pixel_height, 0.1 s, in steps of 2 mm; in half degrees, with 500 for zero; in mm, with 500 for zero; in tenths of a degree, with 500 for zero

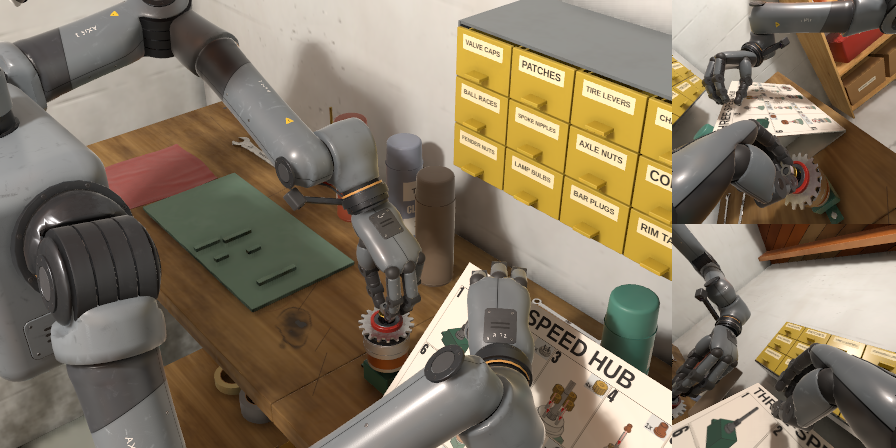R 151 650 815, 16 56 81, 9 -83 55, 12, tips 17 32 124, 25 61 124, 6 61 124, -14 61 121. L 34 739 933, 1 100 0, -59 0 81, 9, tips 19 -34 123, 25 -62 125, 6 -57 124, -14 -42 57. Base. Camera 1780, -3 54 84, 100 5 0

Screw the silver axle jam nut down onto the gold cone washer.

R486302565500500500500t500500500i500500500m500499500r500500500 L385303521501534501491t498491497i499510497m500502499r500500500 B500500500
